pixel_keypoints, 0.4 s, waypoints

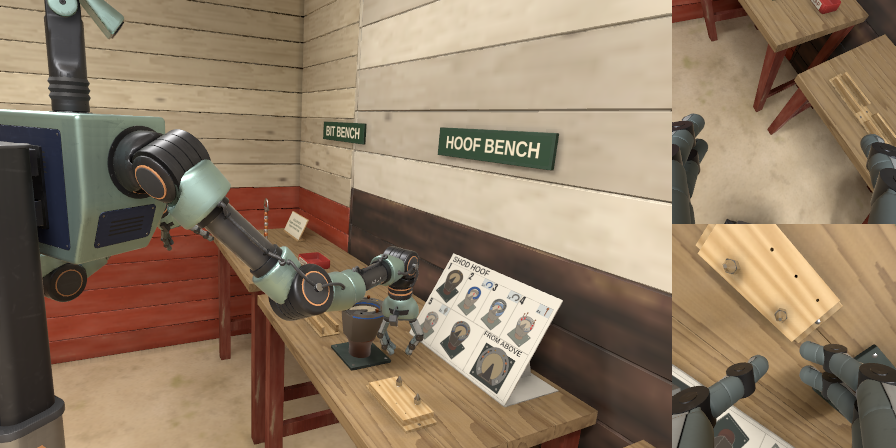R 164 316 1146, 4 95 30, -95 -5 30, 26, tips 0 -22 146, 12 21 147, -12 21 147. L -472 54 1443, 29 61 74, 96 -15 -25, 126, tips 0 75 145, 12 -74 147, -12 -74 147. Base. Camera 675, 4 -97 -22

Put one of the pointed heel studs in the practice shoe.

R568652499573718496555716487t500500500i500500500m500500500 L332489499372519500335528499t500500500i500501500m500501500 B500500500
